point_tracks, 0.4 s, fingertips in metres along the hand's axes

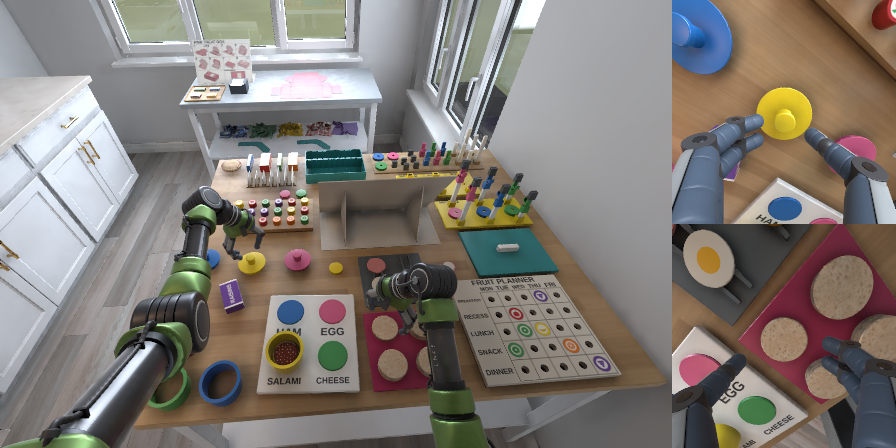R 137 243 821, 0 70 71, 79 43 -43, 82, tips 0 -50 145, 12 49 147, -12 49 147. L -277 80 975, 0 70 72, 83 -40 38, 44, tips 0 31 145, 12 -30 146, -12 -30 146. Base. Camera 1691, 0 -70 -71
0: (393.4, 290.4, 0.736)
1: (370.8, 304.9, 0.843)
2: (404.4, 326.7, 0.799)
3 thumb: (0.000, -0.050, 0.145)
4 index: (0.012, 0.049, 0.147)
5 middle: (-0.012, 0.049, 0.147)
10: (237.6, 221.7, 0.889)
11: (255.9, 244.2, 0.987)
12: (236.6, 253.1, 0.963)
13 thumb: (0.000, 0.031, 0.145)
14 index: (0.012, -0.030, 0.146)
15 middle: (-0.012, -0.030, 0.146)
base: (0.000, 0.000, 0.000)

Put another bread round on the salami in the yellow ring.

0: (389.7, 299.9, 0.766)
1: (368.6, 312.8, 0.873)
2: (401.2, 334.2, 0.829)
10: (237.6, 221.8, 0.889)
11: (255.9, 244.3, 0.987)
12: (236.6, 253.1, 0.963)
14 index: (0.012, -0.031, 0.146)
